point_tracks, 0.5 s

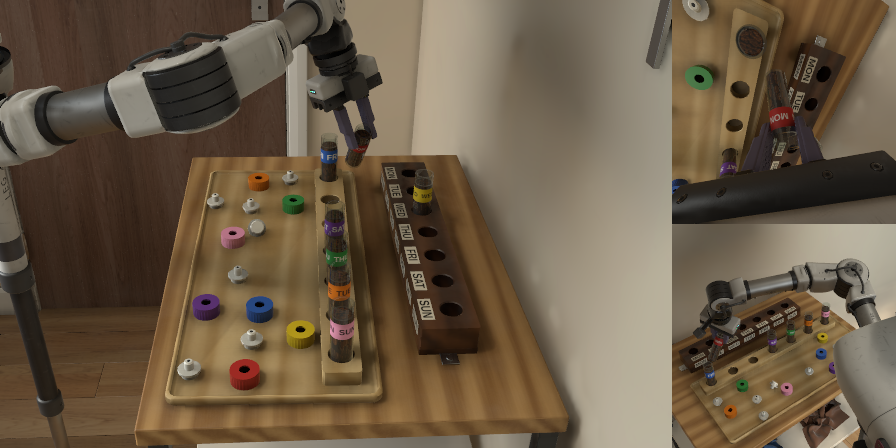R 41 -145 1278, 30 83 47, 81 -48 34, 29. Base. Camera 696, 2 -85 -53
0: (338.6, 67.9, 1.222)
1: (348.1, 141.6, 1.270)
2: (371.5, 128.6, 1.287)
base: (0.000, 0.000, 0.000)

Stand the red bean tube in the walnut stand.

0: (361.0, 55.9, 1.284)
1: (385.2, 124.9, 1.306)
2: (398.3, 115.4, 1.326)
